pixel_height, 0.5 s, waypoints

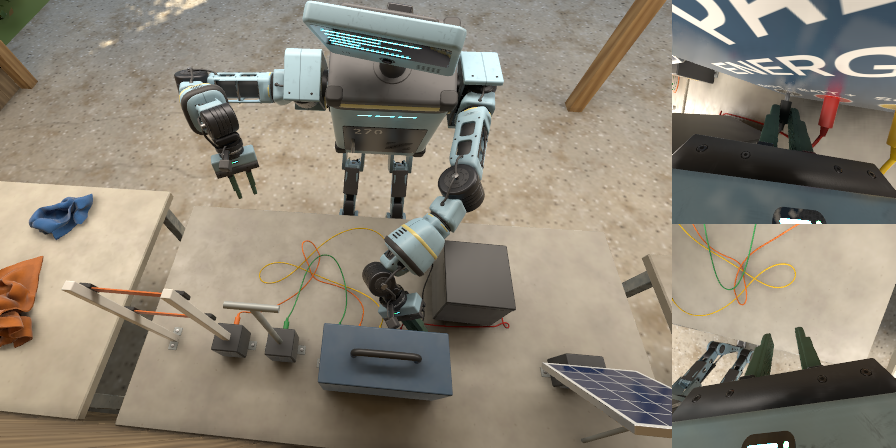R -269 767 557, 12 94 -33, -94 0 -34, 31. L 205 946 212, 57 68 -47, -75 66 6, 13. Base. Camera 997, -2 86 50, 100 2 0

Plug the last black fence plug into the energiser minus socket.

R246191229 L419339052499501500487 B500500500
